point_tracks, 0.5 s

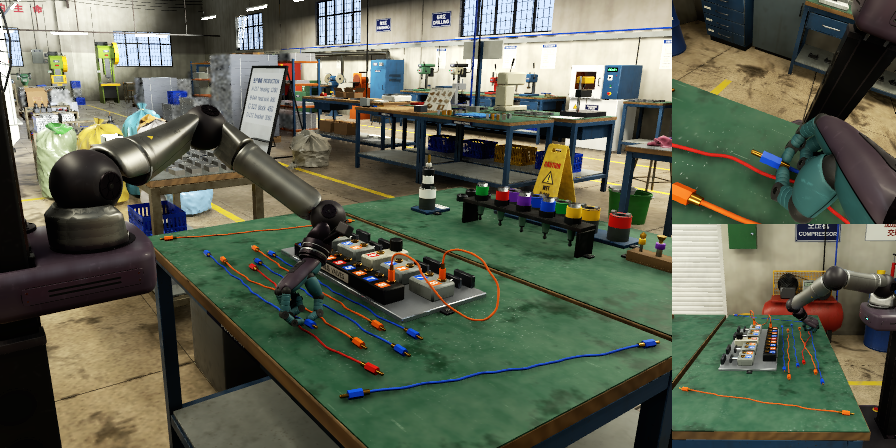R -60 202 1087, 22 97 -8, -84 15 -52, 0, tips 18 35 106, 19 56 108, 6 45 65, -10 41 57, -22 41 52. Base. Camera 510, 0 -96 -27
0: (291.6, 266.0, 1.097)
1: (308.8, 324.5, 1.092)
2: (300.0, 326.9, 1.082)
3: (0.018, 0.035, 0.106)
4: (0.019, 0.056, 0.108)
5: (0.006, 0.045, 0.065)
6: (-0.010, 0.041, 0.057)
7: (-0.022, 0.041, 0.052)
base: (0.000, 0.000, 0.000)

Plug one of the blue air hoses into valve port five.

0: (302.2, 252.6, 1.096)
1: (312.0, 311.4, 1.107)
2: (302.3, 312.9, 1.101)
3: (0.019, 0.050, 0.098)
4: (0.022, 0.041, 0.099)
6: (-0.010, 0.042, 0.057)
7: (-0.022, 0.041, 0.053)
